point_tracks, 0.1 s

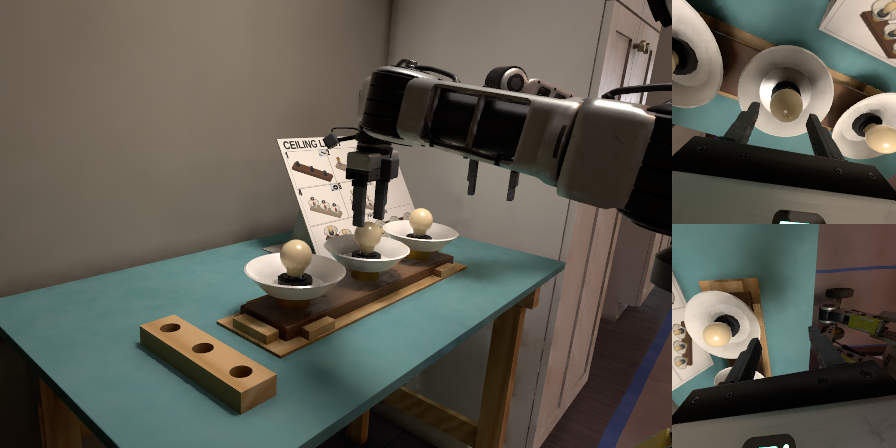R 309 -64 986, -6 97 25, 86 18 -48, 66. L 62 -14 920, -6 97 26, 55 -18 82, 66. Base. Camera 367, 6 -97 -25
0: (498.3, 129.7, 0.956)
1: (468.5, 187.7, 1.007)
2: (512.1, 193.9, 0.965)
10: (373.0, 150.8, 0.890)
11: (379.1, 211.6, 0.956)
12: (356.3, 219.5, 0.885)
base: (0.000, 0.000, 0.000)

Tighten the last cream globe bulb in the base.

0: (498.3, 129.6, 0.956)
1: (468.5, 187.6, 1.006)
2: (512.1, 193.8, 0.965)
10: (370.9, 132.0, 0.854)
11: (377.4, 196.5, 0.920)
12: (353.6, 203.5, 0.849)
